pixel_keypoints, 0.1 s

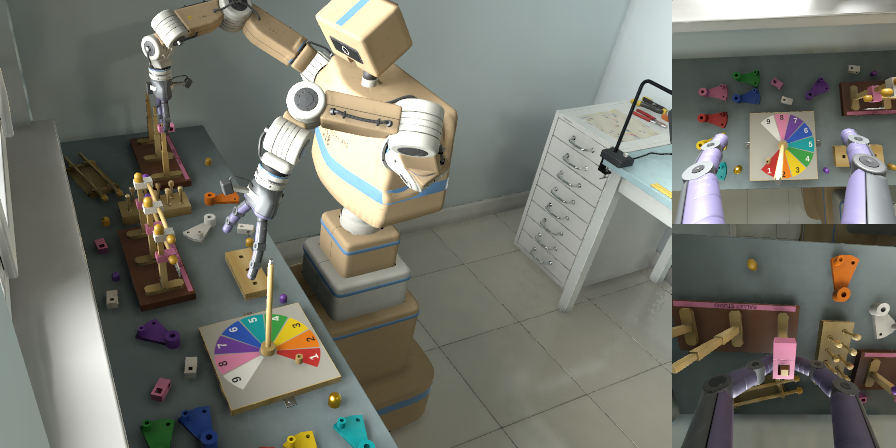R -498 -285 1789, -9 83 56, 42 54 -73, 17, tips 0 -17 144, 0 16 145. L -182 47 1175, -42 82 39, -43 -56 71, 126, tips 0 75 146, 0 -74 147. Base. Camera 1051, 9 -81 -58

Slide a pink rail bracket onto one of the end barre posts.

R327301504328356501330361507t500531483i500456471 L427456500 B500500500
